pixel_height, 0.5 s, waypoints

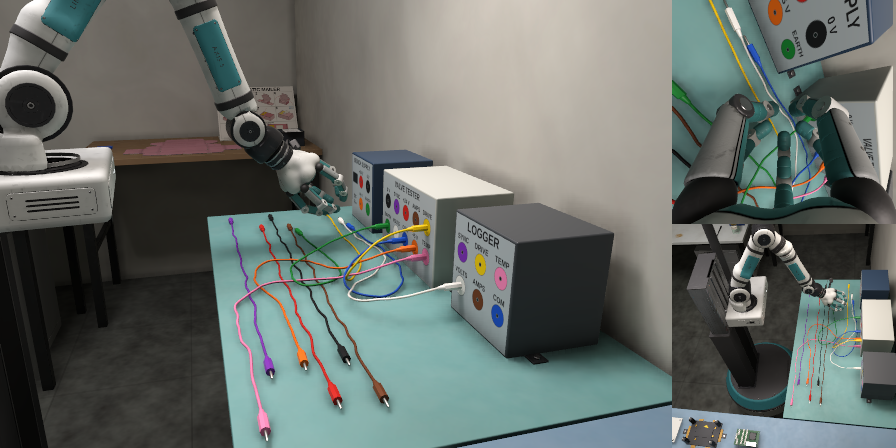R -8 292 1138, 68 67 30, 48 -10 -87, 31, tips 0 -23 146, 22 -7 147, 14 19 146, -14 19 147, -22 -8 147. Base. Camera 393, 0 29 96, 100 1 0

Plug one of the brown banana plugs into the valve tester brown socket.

R309200090462450529501t500500500i500500500m500499501r500500500l500500500 B500500500
